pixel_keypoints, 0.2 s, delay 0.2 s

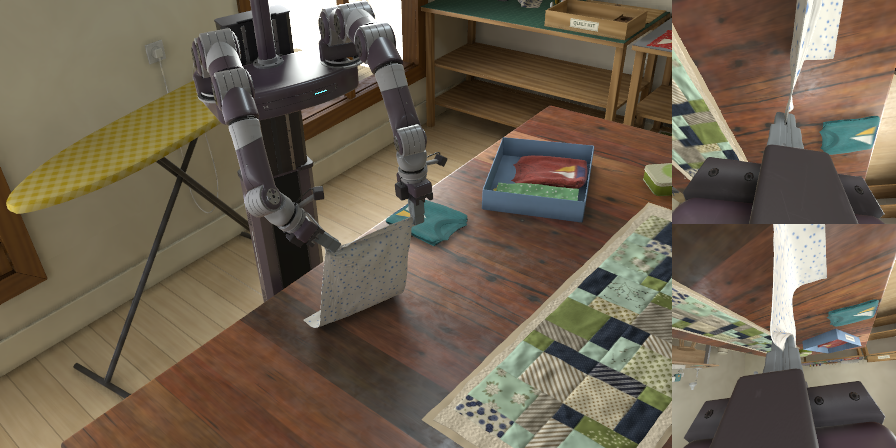R -7 49 1609, 69 45 57, -40 -42 82, 4. L 205 -15 1683, 14 80 58, -40 -49 78, 2. Base. Camera 1214, -9 -82 -56

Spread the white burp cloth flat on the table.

R459495499497531501494527498 L576429499578485501583493498 B500500500
